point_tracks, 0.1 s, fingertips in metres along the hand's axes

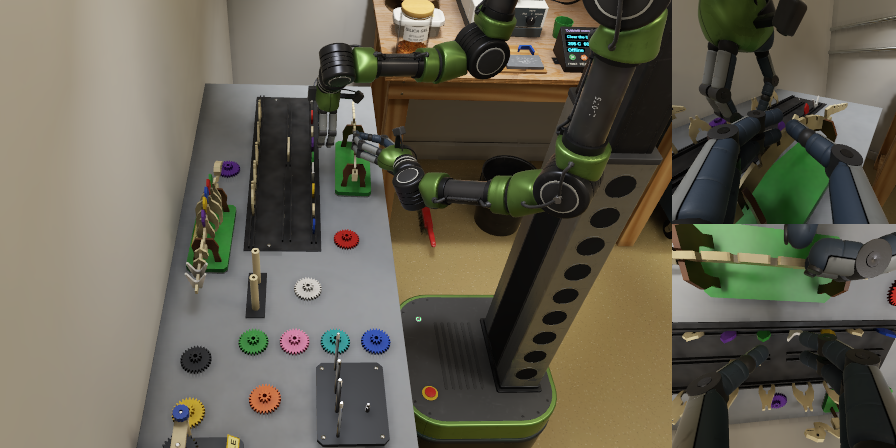R -32 -215 1553, -11 77 63, 16 64 -75, 32, tips 0 -25 145, 12 24 147, -12 24 147. L 60 -209 1539, -70 -48 53, 70 -34 62, 3, tips 0 11 146, 12 -10 147, -12 -9 146. Base. Camera 1945, 5 -69 -72
0: (326.8, 91.4, 1.477)
1: (320.5, 129.7, 1.573)
2: (323.6, 141.1, 1.534)
3 thumb: (0.000, -0.025, 0.145)
4 index: (0.012, 0.024, 0.147)
5 middle: (-0.012, 0.024, 0.147)
10: (396.8, 158.2, 1.475)
11: (362.9, 135.9, 1.546)
12: (356.5, 138.3, 1.532)
13 thumb: (0.000, 0.011, 0.146)
14 index: (0.012, -0.010, 0.147)
15 middle: (-0.012, -0.009, 0.146)
base: (0.000, 0.000, 0.000)

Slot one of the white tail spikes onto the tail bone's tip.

0: (318.8, 98.1, 1.477)
1: (312.4, 137.2, 1.569)
2: (324.7, 146.6, 1.538)
10: (397.1, 160.0, 1.478)
11: (363.1, 138.0, 1.549)
12: (356.8, 140.5, 1.535)
13 thumb: (0.000, 0.010, 0.146)
14 index: (0.012, -0.009, 0.147)
15 middle: (-0.012, -0.009, 0.147)
